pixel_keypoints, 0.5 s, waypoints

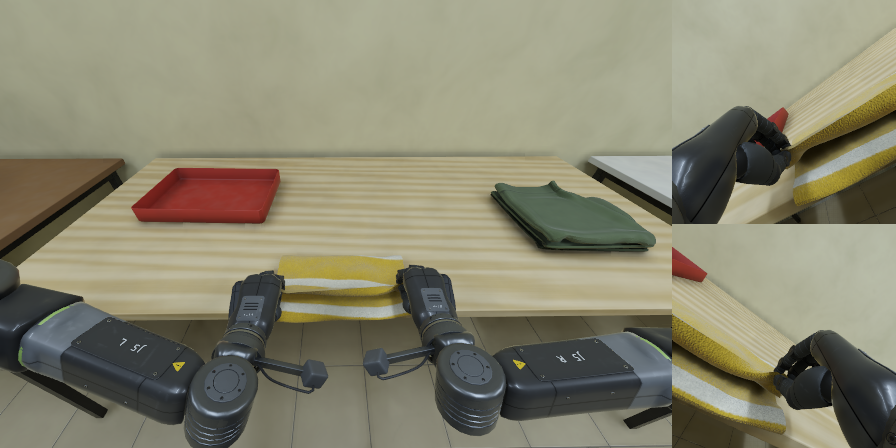R 136 128 508, 0 22 98, 0 -98 22, 0, tips 19 48 121, 22 60 126, 4 54 124, -12 51 122, -28 54 109. L -112 138 497, 0 22 97, 0 97 -22, 0, tips 15 -51 120, 20 -60 126, 4 -54 124, -13 -51 122, -28 -53 109. Base. Head 0 29. Camera 470, 0 -78 -62

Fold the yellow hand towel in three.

R587613497567612499567596498t502530481i497473488m501490495r500501500l500500500 L424624499441620501442604500t506472482i500526488m501510495r500500500l500500500 B500500500 E500500
